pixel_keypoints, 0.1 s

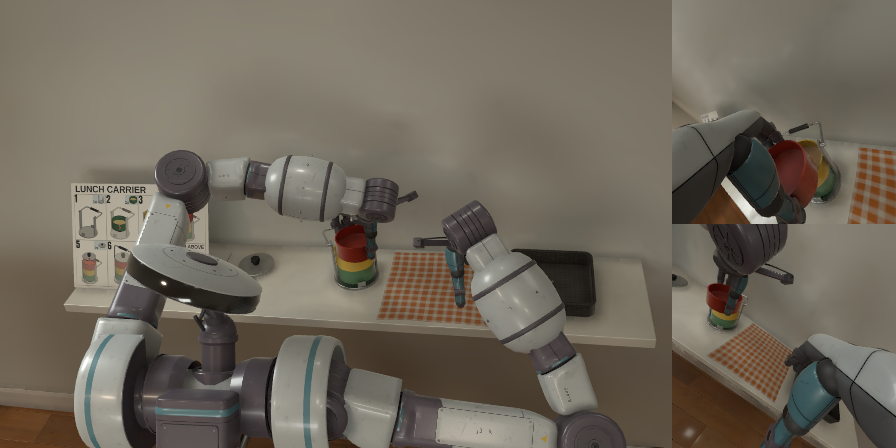R 277 120 1630, 12 81 57, 15 -58 80, 119, tips 21 -14 152, 30 130 154, 6 130 155. L 53 39 1880, 2 74 68, 58 54 -61, 99, tips 22 2 153, 30 -118 155, 6 -117 154. Base. Camera 1270, -12 -82 -57

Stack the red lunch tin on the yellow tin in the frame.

R622514500 L517461512530531515507497510t500482501i500508501m500508500 B500500500
